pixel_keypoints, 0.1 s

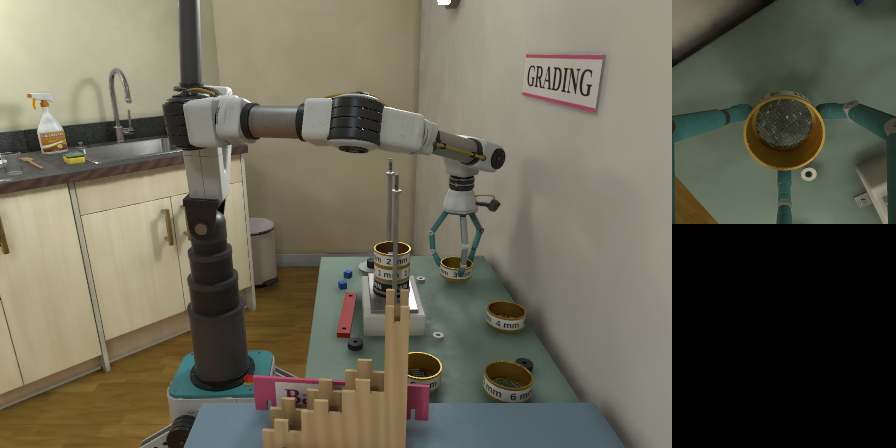R 309 105 1265, 2 95 32, -87 18 -46, 73, tips 0 -42 199, 37 22 199, -37 22 199. Base. Camera 569, -2 -95 -33

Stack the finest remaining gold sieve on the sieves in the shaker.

R616472464624536466603548465t500519497i475485493m526483494 B500500500
